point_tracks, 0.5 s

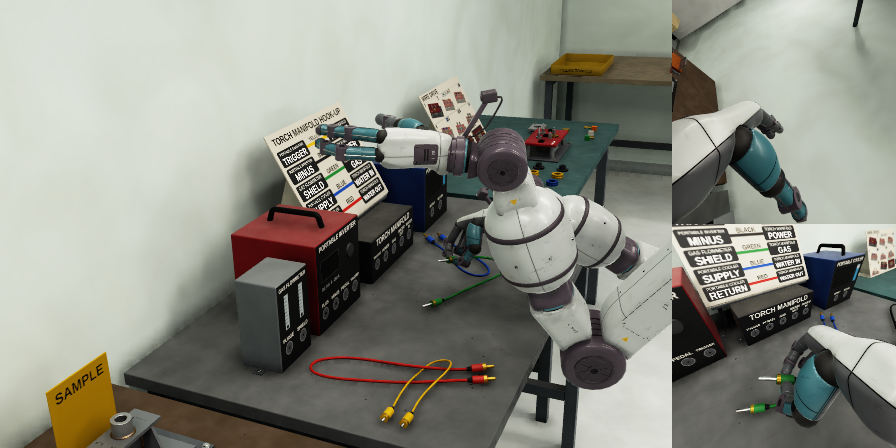R 282 97 1917, -45 88 11, -24 -24 94, 0, tips 22 42 132, 30 71 135, 9 55 78. L 33 -163 1345, -71 -32 63, 71 -27 66, 119, tips 21 14 152, 30 -130 154, 6 -130 154. Base. Camera 881, -4 -93 -36
0: (474.9, 219.2, 1.904)
1: (453.0, 264.2, 1.908)
2: (449.9, 261.8, 1.927)
3: (0.022, 0.042, 0.132)
4: (0.030, 0.071, 0.135)
5: (0.009, 0.055, 0.078)
10: (408.3, 144.7, 1.269)
11: (381.7, 119.5, 1.390)
12: (325.1, 134.7, 1.299)
13: (0.021, 0.014, 0.152)
14: (0.030, -0.130, 0.154)
15: (0.006, -0.130, 0.154)
base: (0.000, 0.000, 0.000)

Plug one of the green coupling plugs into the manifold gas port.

0: (475.6, 211.6, 1.956)
1: (453.6, 254.3, 1.979)
2: (453.5, 252.1, 1.998)
3: (0.025, 0.058, 0.125)
4: (0.030, 0.056, 0.127)
10: (408.2, 144.8, 1.269)
11: (381.5, 119.6, 1.391)
12: (325.0, 134.8, 1.300)
13: (0.021, 0.013, 0.152)
